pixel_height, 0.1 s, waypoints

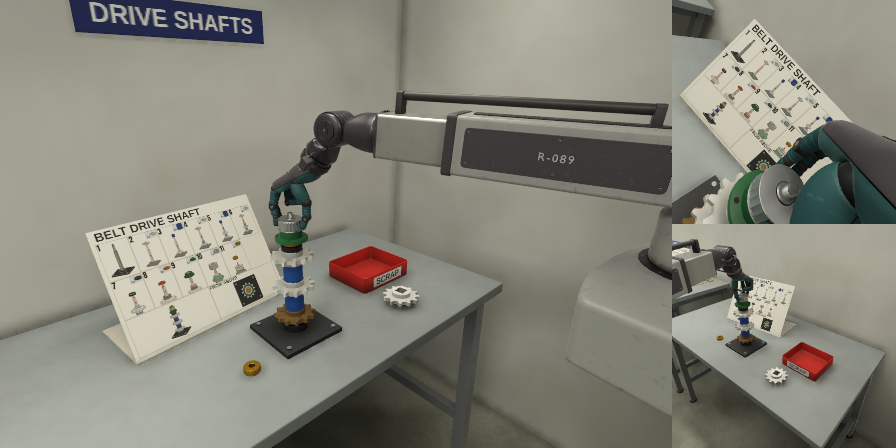R -103 282 831, 1 100 1, -87 1 50, 49, tips 15 16 122, 24 80 123, 6 80 123, -9 31 76, -18 32 69. Base. Camera 560, 0 33 94, 100 1 0

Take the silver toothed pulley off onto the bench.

R290220278501500500484t502520495i499488499m500488497r500499498l501500498 B500500500
